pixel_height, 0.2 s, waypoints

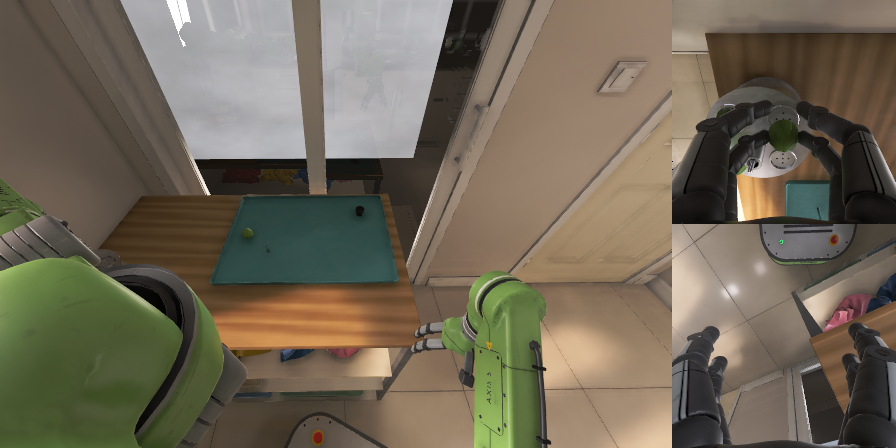R 254 600 174, 0 100 0, -91 0 42, 126, tips 18 -74 147, 18 74 147, -18 74 147, -18 -74 147. L -685 473 370, -4 100 0, 1 0 100, 22, tips 18 19 147, 18 -19 146, -18 -22 147, -18 22 147. Base. Head 25 46. Camera 659, 0 72 70, 100 0 0

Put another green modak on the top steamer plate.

R449355060500500500500 L054253173500500500501t500500500i500499500m500532486r500470487 B500500500 E499500
